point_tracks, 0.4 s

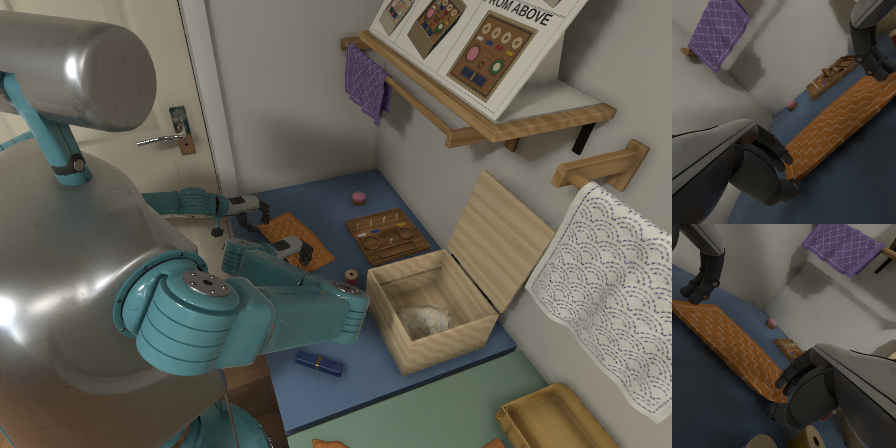R -101 105 1054, 23 56 79, 71 -66 26, 22, tips 15 28 124, 21 65 125, 4 66 126. L -223 1 1167, 25 57 78, -74 63 -23, 23, tips 15 -28 125, 21 -65 125, 4 -66 125. Base. Camera 807, 2 -75 -67
0: (281.1, 238.7, 0.959)
1: (290.6, 268.3, 1.049)
2: (302.3, 257.4, 1.059)
3: (0.015, 0.028, 0.124)
4: (0.021, 0.065, 0.125)
5: (0.004, 0.066, 0.126)
10: (240.8, 197.8, 1.073)
11: (252.8, 227.9, 1.162)
12: (264.2, 218.7, 1.171)
13: (0.015, -0.028, 0.125)
14: (0.021, -0.065, 0.125)
15: (0.004, -0.066, 0.125)
base: (0.000, 0.000, 0.000)

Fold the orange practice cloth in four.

0: (283.5, 225.9, 0.938)
1: (286.4, 262.2, 1.018)
2: (301.0, 248.3, 1.041)
3: (0.015, 0.021, 0.124)
4: (0.021, 0.072, 0.125)
5: (0.004, 0.073, 0.126)
10: (239.9, 187.8, 1.050)
11: (247.6, 221.8, 1.134)
12: (260.8, 212.6, 1.148)
13: (0.015, -0.026, 0.124)
14: (0.021, -0.067, 0.125)
15: (0.004, -0.067, 0.125)
